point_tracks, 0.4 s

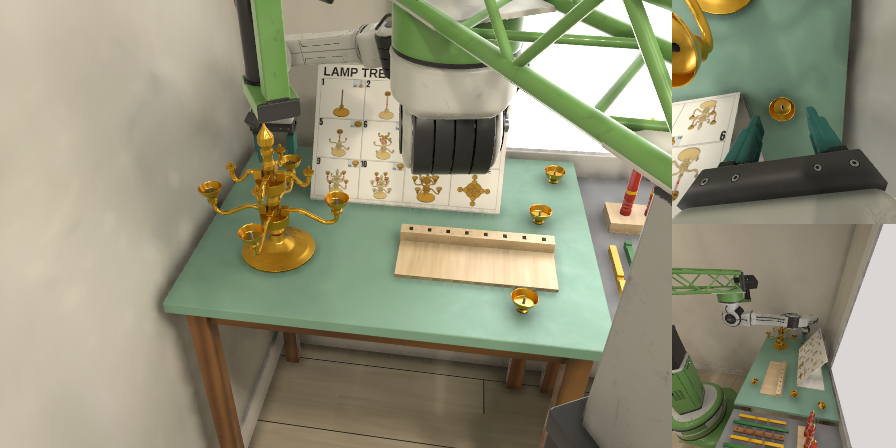R -132 -153 1367, 4 81 59, -98 -7 17, 61. Base. Camera 765, -4 -81 -59
0: (270.8, 106.4, 1.296)
1: (293.8, 156.1, 1.360)
2: (259.4, 154.4, 1.374)
base: (0.000, 0.000, 0.000)

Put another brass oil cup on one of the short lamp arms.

0: (275.3, 117.8, 1.316)
1: (297.3, 166.6, 1.379)
2: (263.7, 164.0, 1.395)
